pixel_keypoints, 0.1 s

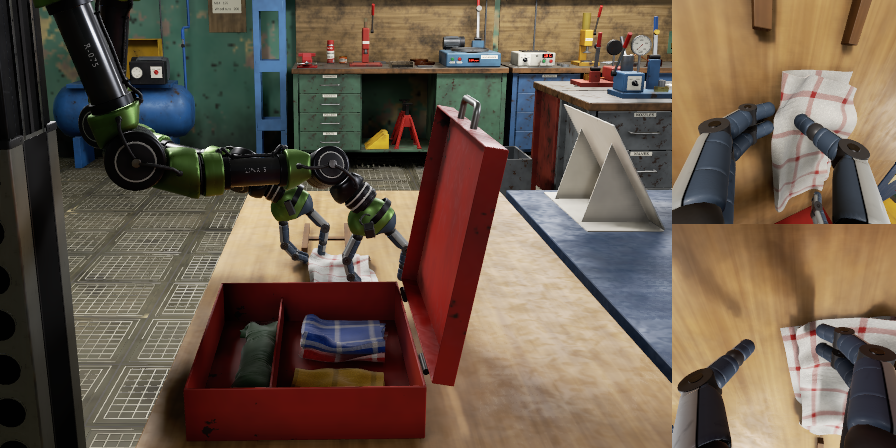R 83 99 1517, 14 95 26, -99 14 4, 68, tips 0 -42 146, 12 43 147, -12 43 147. L -53 61 1719, 37 90 24, 93 -36 -10, 21, tips 0 20 146, 12 -18 146, -12 -19 146. Base. Camera 545, 0 -96 -27

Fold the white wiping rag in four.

R534471496567556496518566496t500495500i500503500m500503500 L453465500484533500463545500t500501500i500499500m500499500 B500500500
